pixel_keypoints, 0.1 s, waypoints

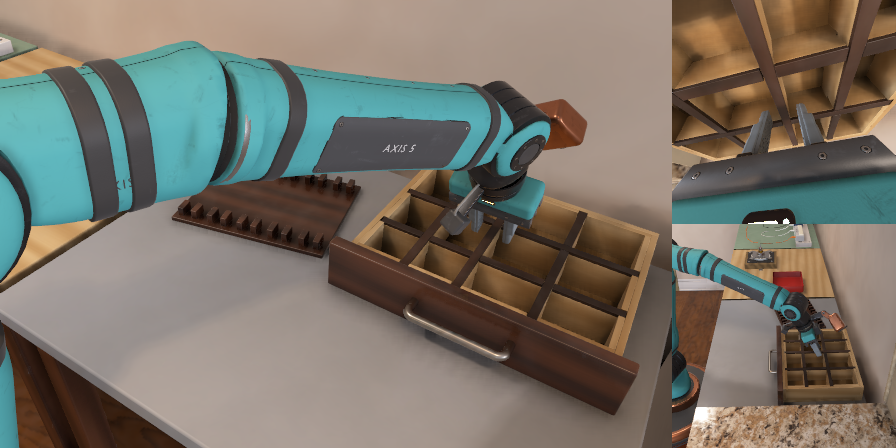R 225 6 839, 19 50 85, -85 -36 40, 36. Camera 588, 4 -79 -62

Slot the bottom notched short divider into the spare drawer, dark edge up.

R661361419677455429637435431
